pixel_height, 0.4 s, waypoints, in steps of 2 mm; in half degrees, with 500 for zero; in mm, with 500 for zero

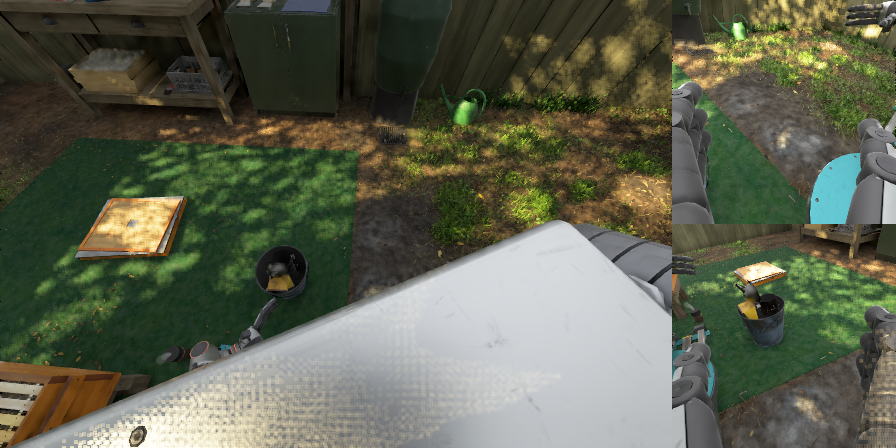R 383 805 238, -86 22 46, 48 3 88, 126, tips 0 -75 145, 23 74 147, 0 74 147, -23 74 147. L -183 857 126, 78 16 61, 62 -6 -78, 126, tips 0 76 145, 23 -74 147, 0 -74 147, -23 -74 147. Camera 1396, 0 85 52, 100 0 0

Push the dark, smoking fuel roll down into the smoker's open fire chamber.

R443284296 L264324272489480500481t500488500i500513500m500513500r500513500
